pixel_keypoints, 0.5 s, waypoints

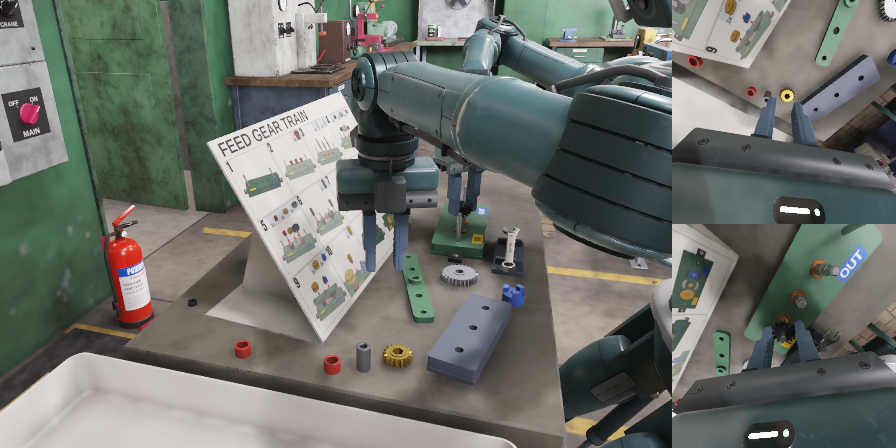R 229 -33 943, 2 92 39, 88 -20 43, 30. L 59 43 629, 2 92 39, 100 -4 4, 22. Base. Camera 1274, -2 -92 -39

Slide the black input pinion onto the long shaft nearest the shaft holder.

R629386506620483512628480499 L549408501564550500530552500 B500500500
